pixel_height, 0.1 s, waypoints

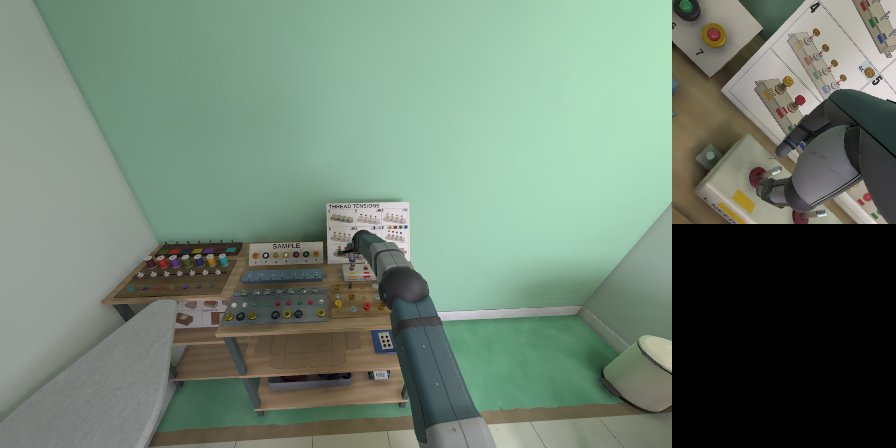R 71 685 779, 0 100 0, -12 0 99, 16, tips 15 25 124, 15 69 126, 6 44 70. Camera 764, 0 52 85, 100 0 0

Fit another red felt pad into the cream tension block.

R351258103500500500489t500507500i501490500m500500504
